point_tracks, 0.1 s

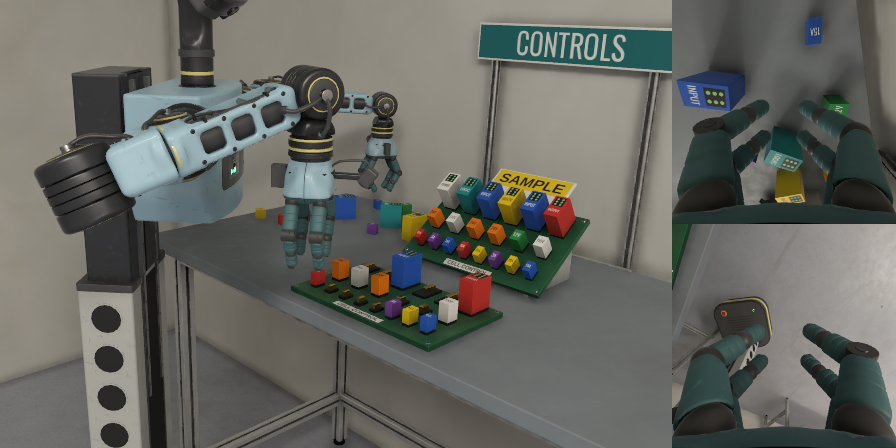R -37 40 980, -3 96 28, -16 28 -95, 36, tips 18 -26 131, 19 26 131, -19 26 131, -19 -26 131. L 119 -106 1946, -3 96 27, 95 -6 32, 28, tips 19 22 131, 19 -22 131, -19 -22 131, -19 22 131. Base. Camera 541, 2 -96 -28
0: (309.5, 166.9, 0.946)
1: (312.0, 245.6, 1.007)
2: (304.1, 258.3, 0.954)
3: (0.018, -0.026, 0.131)
4: (0.019, 0.026, 0.131)
5: (-0.019, 0.026, 0.131)
6: (-0.019, -0.026, 0.131)
10: (380.6, 141.1, 1.914)
11: (386.4, 184.1, 1.954)
12: (370.3, 184.8, 1.939)
13: (0.019, 0.022, 0.131)
14: (0.019, -0.022, 0.131)
15: (-0.019, -0.022, 0.131)
16: (-0.019, 0.022, 0.131)
base: (0.000, 0.000, 0.000)

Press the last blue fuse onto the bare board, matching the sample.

0: (309.7, 166.9, 0.946)
1: (312.0, 245.7, 1.007)
2: (304.2, 258.3, 0.954)
10: (381.4, 144.1, 1.978)
11: (387.0, 185.2, 2.022)
12: (371.9, 186.4, 2.003)
base: (0.000, 0.000, -0.001)
